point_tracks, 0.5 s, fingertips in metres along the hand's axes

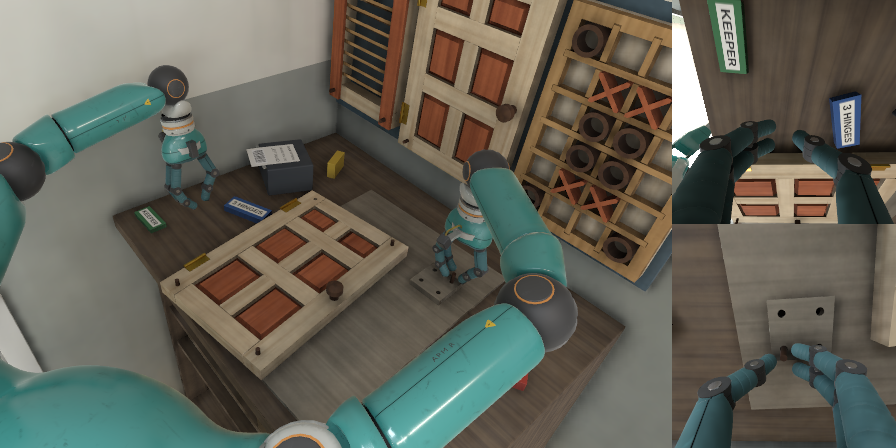R 234 93 987, -6 77 64, -68 -50 54, 16, tips 0 -17 145, 12 16 147, -12 16 146. L -289 -55 1056, 8 85 52, 72 -41 56, 18, tips 0 18 146, 12 -17 147, -12 -17 147. Base. Camera 742, 6 -76 -65
0: (469.4, 223.5, 0.911)
1: (463.0, 276.0, 0.978)
2: (448.1, 265.8, 0.997)
3 thumb: (0.000, -0.017, 0.145)
4 index: (0.012, 0.016, 0.147)
5 middle: (-0.012, 0.016, 0.146)
10: (182.3, 142.5, 0.994)
11: (204.0, 192.9, 1.066)
12: (188.1, 199.9, 1.045)
13 thumb: (0.000, 0.018, 0.146)
14 index: (0.012, -0.017, 0.147)
15 middle: (-0.012, -0.017, 0.147)
base: (0.000, 0.000, 0.000)

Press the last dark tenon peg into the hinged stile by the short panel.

0: (469.5, 223.5, 0.911)
1: (460.8, 274.5, 0.980)
2: (450.4, 267.3, 0.994)
3 thumb: (0.000, -0.012, 0.146)
4 index: (0.012, 0.010, 0.147)
5 middle: (-0.012, 0.011, 0.146)
10: (182.2, 142.6, 0.994)
11: (204.0, 193.0, 1.067)
12: (188.0, 200.0, 1.045)
13 thumb: (0.000, 0.018, 0.145)
14 index: (0.012, -0.017, 0.146)
